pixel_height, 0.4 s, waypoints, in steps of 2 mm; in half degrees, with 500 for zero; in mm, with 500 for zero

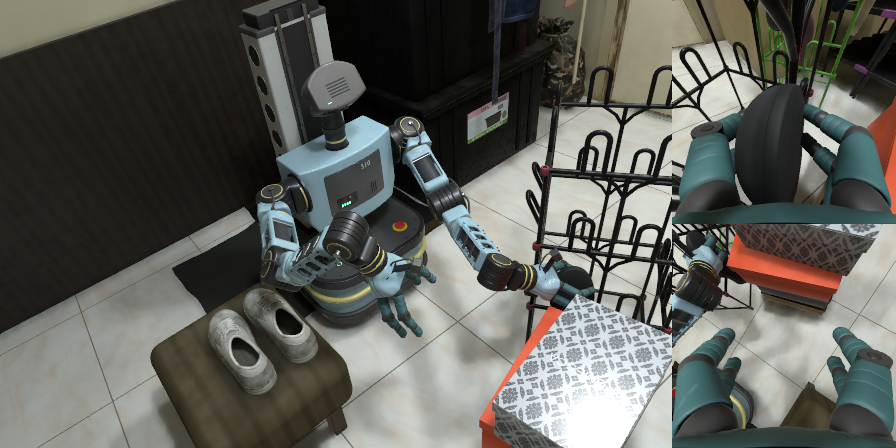R 32 735 646, 49 87 -2, -37 19 -91, 102, tips 19 -59 131, 19 59 131, -19 59 131, -19 -59 131. L 424 919 798, 91 41 2, 2 0 -100, 35, tips 19 24 129, 19 -27 130, -19 -36 131, -19 24 131. Camera 1260, -11 62 78, 99 17 0

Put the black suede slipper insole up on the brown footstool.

R415303263500500500501t500499500i500500500m500500500r500500500 L581278190505504489486t500484495i500530488m500525495r500467485
